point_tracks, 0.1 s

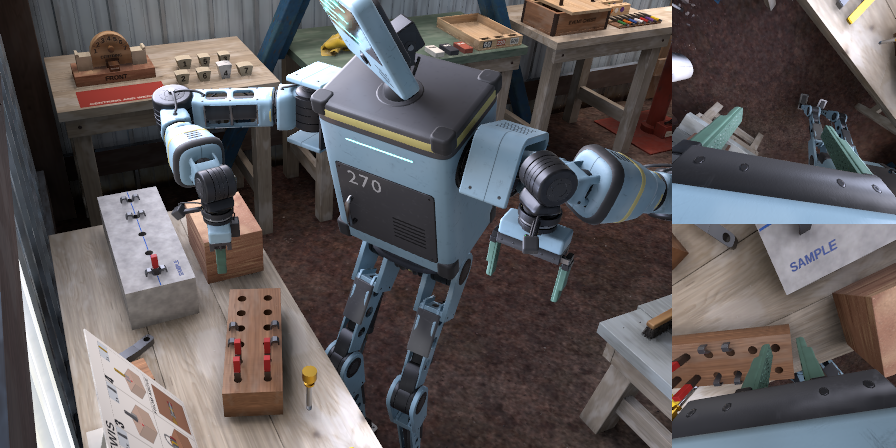R -261 88 1516, -4 83 56, -20 -56 80, 34. L 331 99 1175, -3 83 56, -81 -35 47, 110. Base. Camera 1095, 3 -83 -56
0: (217.1, 217.7, 1.449)
1: (221.1, 268.7, 1.494)
2: (219.6, 254.3, 1.538)
10: (536.0, 223.1, 1.107)
11: (488.5, 265.4, 1.205)
12: (558.1, 293.8, 1.145)
base: (0.000, 0.000, 0.000)

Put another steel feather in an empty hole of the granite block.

0: (233.7, 229.4, 1.423)
1: (237.3, 280.9, 1.469)
2: (236.1, 265.7, 1.513)
10: (536.0, 223.5, 1.107)
11: (488.5, 265.7, 1.205)
12: (558.1, 294.2, 1.145)
